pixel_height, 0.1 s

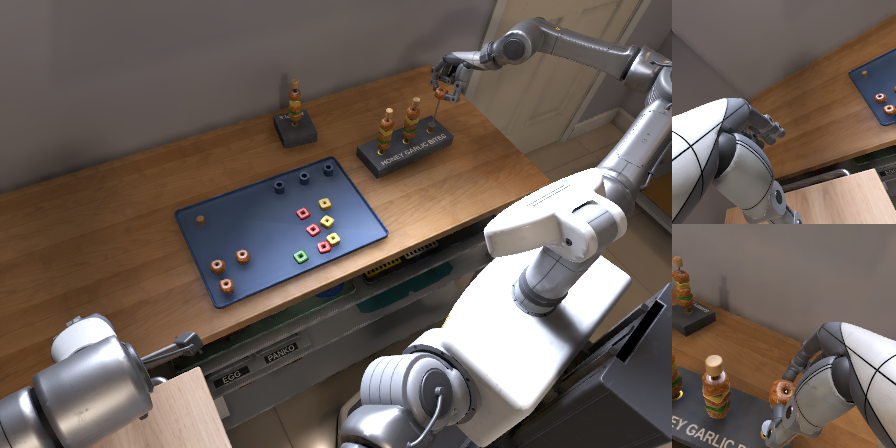R 323 803 1020, -29 94 -19, -53 0 85, 14, tips 16 29 122, 18 72 123, 7 48 72, -11 45 63. L -239 642 224, 0 100 0, 69 0 -72, 104, tips 9 10 133, 25 -112 135, 6 -113 135, -11 -113 131. Camera 967, 5 80 59, 100 -6 0

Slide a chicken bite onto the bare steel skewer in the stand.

R437103133500500500486t499504499i500497499m500500500r500500500 L119369324
